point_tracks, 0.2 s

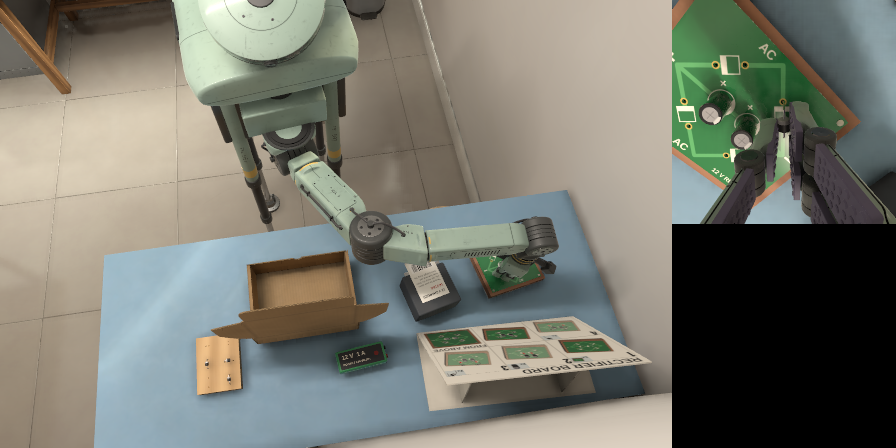R 442 126 1245, 1 40 92, -44 82 -36, 8. Base. Camera 1265, -2 -40 -92
0: (518.1, 255.3, 1.135)
1: (504.1, 266.3, 1.250)
2: (500.8, 275.2, 1.240)
base: (0.000, 0.000, 0.000)

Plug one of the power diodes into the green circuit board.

0: (517.3, 256.1, 1.141)
1: (503.1, 268.1, 1.254)
2: (500.7, 274.6, 1.247)
